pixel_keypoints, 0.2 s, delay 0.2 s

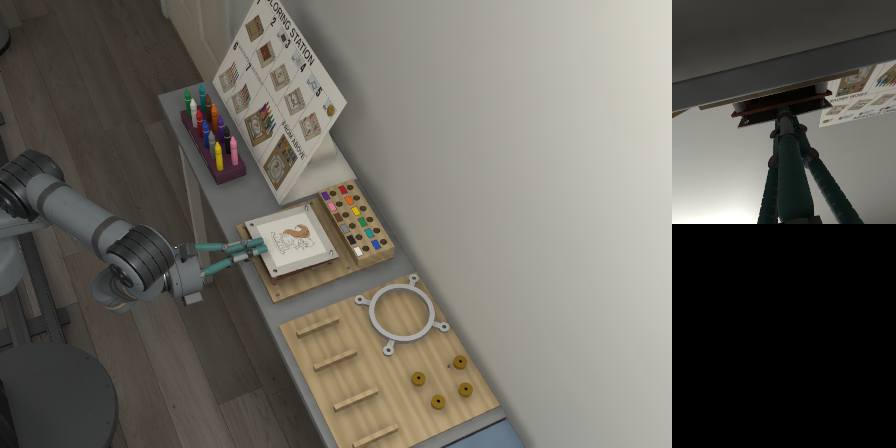R -157 48 1679, 89 -26 36, -44 -32 84, 7. Base. Camera 2295, 4 -59 -81

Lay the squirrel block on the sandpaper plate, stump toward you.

R368558500426539496420528504
